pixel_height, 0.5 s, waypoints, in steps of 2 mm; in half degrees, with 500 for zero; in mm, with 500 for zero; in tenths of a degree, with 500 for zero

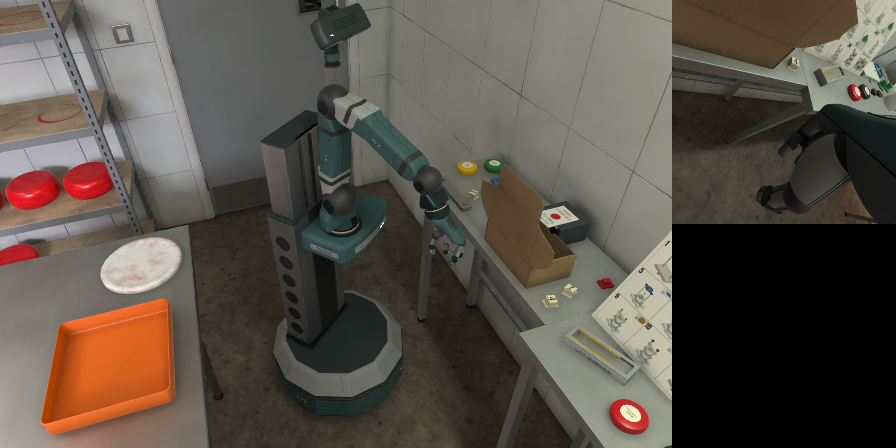R 246 938 996, -25 97 1, 83 21 -52, 27, tips 15 17 124, 16 74 125, 6 44 73. Base. Camera 1896, -4 63 78, 100 6 0

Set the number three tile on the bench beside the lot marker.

R442219464501430510501t500501501i500503500m500500500 B500500500
